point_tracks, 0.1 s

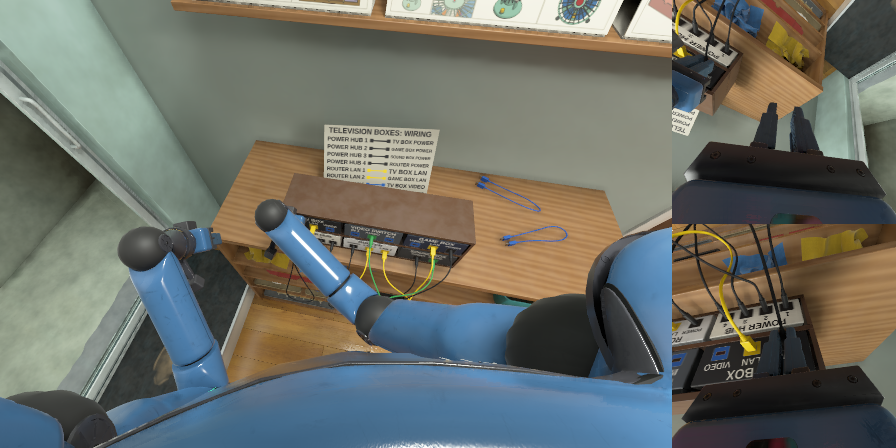R -124 11 829, 9 13 99, -98 -17 11, 10. L -314 41 683, 3 0 100, -97 22 3, 22. Base. Camera 833, 0 -53 -85
0: (283.6, 221.2, 0.710)
1: (299.0, 227.5, 0.827)
2: (289.6, 225.9, 0.831)
10: (181.4, 243.0, 0.563)
11: (202.1, 241.2, 0.683)
12: (218.0, 237.6, 0.682)
base: (0.000, 0.000, 0.000)

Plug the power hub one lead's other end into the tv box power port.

0: (283.5, 221.8, 0.710)
1: (300.8, 228.0, 0.826)
2: (287.7, 225.6, 0.831)
10: (181.8, 242.6, 0.563)
11: (202.3, 241.0, 0.684)
12: (218.2, 237.4, 0.683)
